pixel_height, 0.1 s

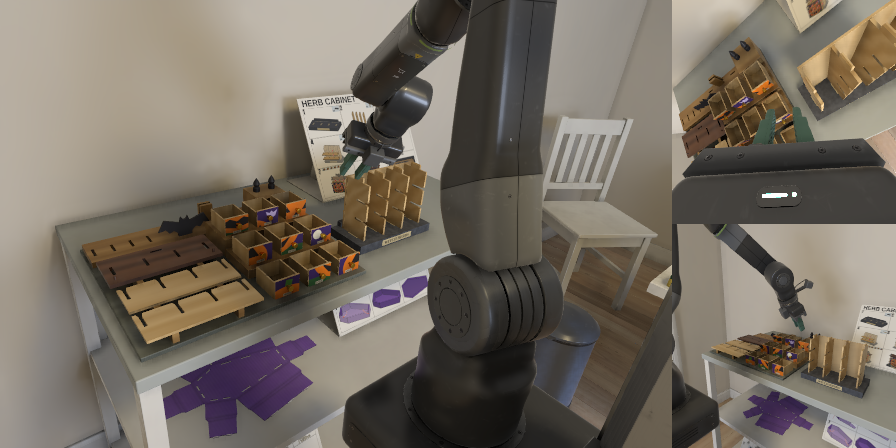R 57 340 923, -35 81 48, 94 28 22, 25. Base. Camera 547, 3 45 89, 100 -7 0

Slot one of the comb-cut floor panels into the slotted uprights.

R340178198499514513500 B500500500
